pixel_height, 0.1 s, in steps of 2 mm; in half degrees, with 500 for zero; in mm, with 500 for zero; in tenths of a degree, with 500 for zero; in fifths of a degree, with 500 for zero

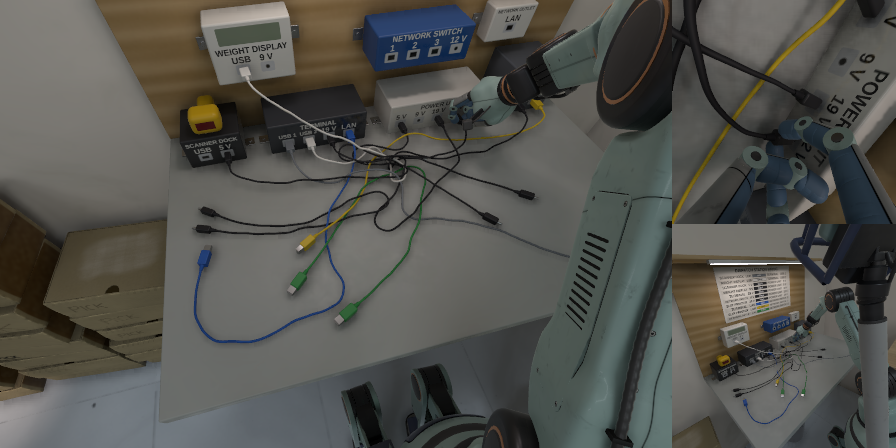R 289 488 631, -25 81 53, -19 -58 79, 20, tips 0 29 102, 12 -4 142, -11 -5 142. Base. Head -15 56. Camera 1371, 0 83 56, 100 0 0

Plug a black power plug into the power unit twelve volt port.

R458115441503500490485t500500500i479502491m520503491 B500500500
